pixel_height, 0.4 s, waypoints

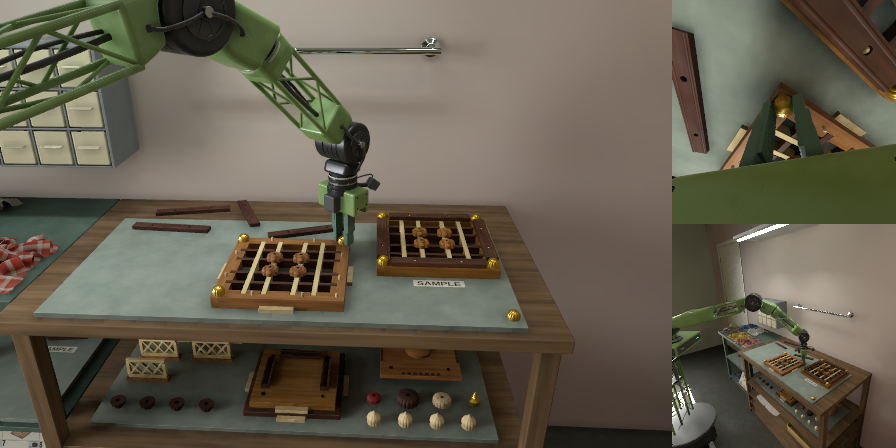R 12 588 1155, 1 100 0, 72 0 -70, 23. Base. Camera 625, 0 42 91, 100 1 0

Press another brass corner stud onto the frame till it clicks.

R342240041500500500477
